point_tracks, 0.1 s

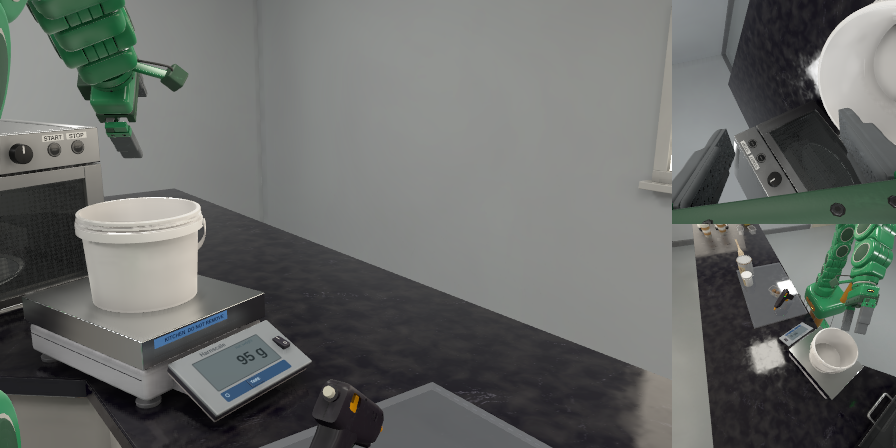R -300 -154 971, -4 37 93, 4 93 -37, 94. Camera 464, 0 -97 -24
0: (110.5, 72.1, 0.859)
1: (135.3, 86.5, 0.992)
2: (130.0, 153.5, 0.950)

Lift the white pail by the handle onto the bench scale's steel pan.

0: (108.1, 65.8, 0.850)
1: (133.4, 81.5, 0.983)
2: (128.0, 148.7, 0.941)
